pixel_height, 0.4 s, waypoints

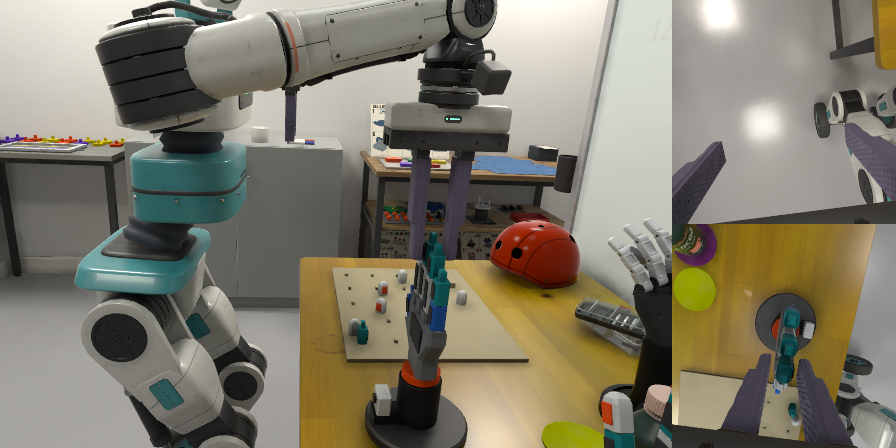R 123 188 534, 1 100 0, -100 1 -8, 29. L -119 157 1349, 0 100 0, 5 0 -100, 128. Base. Camera 432, 1 29 96, 100 -5 0

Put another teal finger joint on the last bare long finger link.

R432237256501502500499 L290133275 B500500500
